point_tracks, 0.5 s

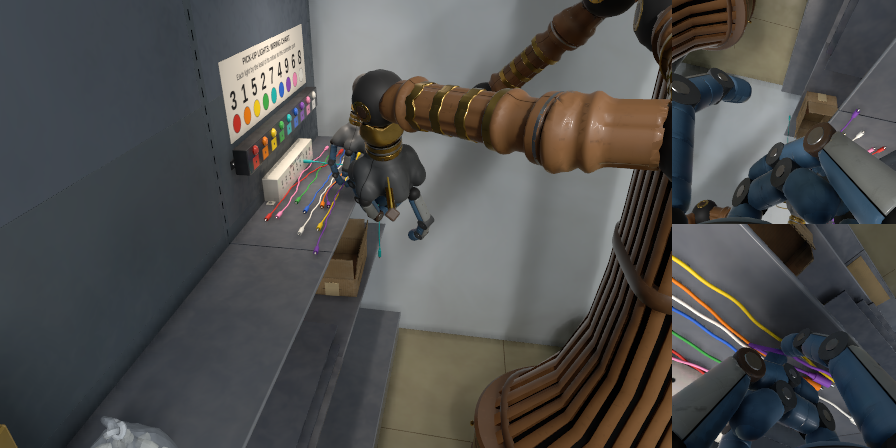R 26 -130 1505, -21 87 45, -22 40 -89, 0, tips 0 27 137, 10 0 178, 0 -24 95, -10 0 177. L 104 -10 951, 14 62 77, -67 63 -38, 0, tips 0 -28 137, 54 0 179, 0 23 91, -55 0 179. Base. Camera 1641, -5 -88 -48
0: (352.7, 142.5, 1.452)
1: (344.2, 178.8, 1.514)
2: (342.9, 181.0, 1.496)
3: (0.000, 0.027, 0.137)
4: (0.010, 0.000, 0.178)
5: (0.000, -0.024, 0.095)
6: (-0.010, 0.000, 0.177)
10: (385.5, 173.9, 0.858)
11: (386.0, 220.9, 0.947)
12: (392.7, 214.3, 0.955)
13: (0.000, -0.028, 0.137)
14: (0.054, 0.000, 0.179)
15: (0.000, 0.023, 0.091)
16: (-0.055, 0.000, 0.179)
base: (0.000, 0.000, 0.000)

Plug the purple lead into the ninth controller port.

0: (353.2, 144.8, 1.458)
1: (345.0, 181.1, 1.520)
2: (343.7, 183.2, 1.502)
3: (0.000, 0.034, 0.124)
4: (0.003, 0.000, 0.174)
5: (0.000, -0.023, 0.105)
6: (-0.003, 0.000, 0.174)
10: (385.3, 173.8, 0.858)
11: (385.9, 220.8, 0.947)
12: (392.6, 214.2, 0.955)
13: (0.000, -0.034, 0.122)
14: (0.054, 0.000, 0.178)
15: (0.000, 0.022, 0.102)
